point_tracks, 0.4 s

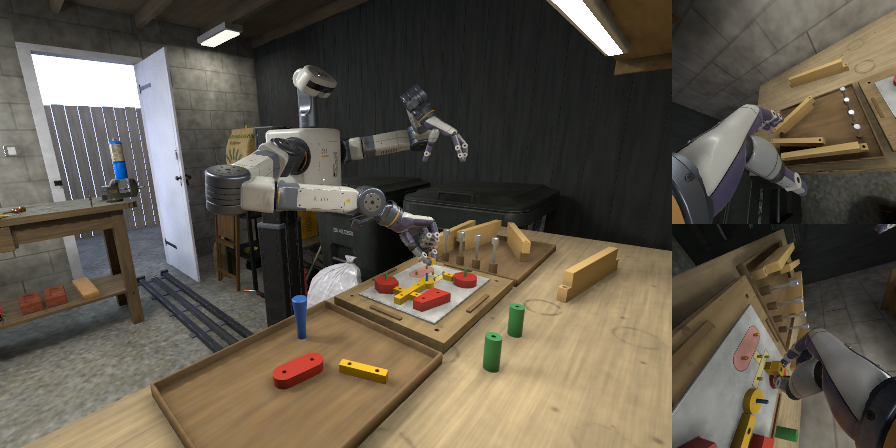R 239 87 838, 49 86 -14, 72 -30 62, 5, tips 14 33 124, 15 61 125, 7 45 63, -10 43 55, -22 42 50. L 354 -216 1092, 4 97 24, -90 -8 43, 96, tips 15 12 123, 21 -106 124, 4 -106 125, -13 -107 122, -28 -104 102. Base. Camera 384, -4 -97 -24
0: (404.9, 216.5, 0.855)
1: (426.8, 259.1, 0.830)
2: (432.2, 255.4, 0.845)
3: (0.014, 0.033, 0.124)
4: (0.015, 0.061, 0.125)
5: (0.007, 0.045, 0.063)
6: (-0.010, 0.043, 0.055)
7: (-0.022, 0.042, 0.050)
10: (444.1, 119.3, 1.062)
11: (424.6, 157.5, 1.117)
12: (461.2, 157.2, 1.067)
13: (0.015, 0.012, 0.123)
14: (0.021, -0.106, 0.124)
15: (0.004, -0.106, 0.125)
16: (-0.013, -0.107, 0.122)
17: (-0.028, -0.104, 0.102)
base: (0.000, 0.000, 0.000)

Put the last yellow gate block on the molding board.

0: (409.1, 223.0, 0.877)
1: (431.6, 264.0, 0.855)
2: (435.4, 261.0, 0.868)
3: (0.015, 0.042, 0.121)
4: (0.017, 0.052, 0.122)
